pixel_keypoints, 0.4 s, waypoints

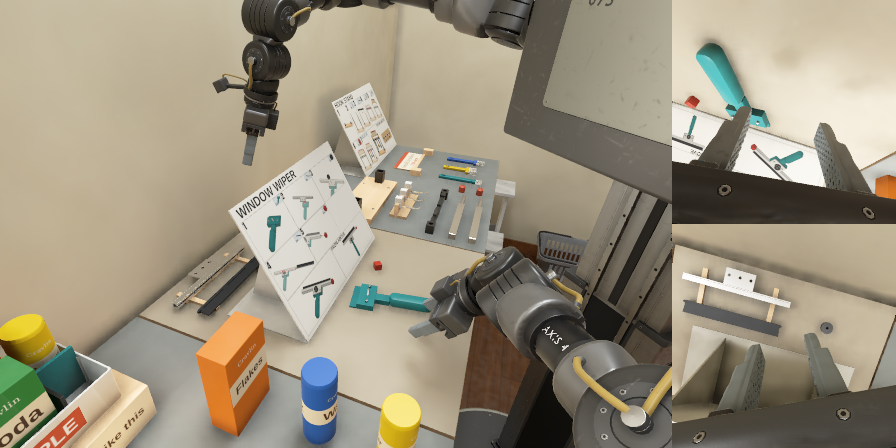R -196 -156 874, -29 80 52, -8 -57 82, 38. L 165 175 728, -44 45 78, -52 58 -63, 60. Base. Camera 594, 2 -86 -51

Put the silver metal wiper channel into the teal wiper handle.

R407376529403458521395441512 L631547650582605612593572617 B500500500
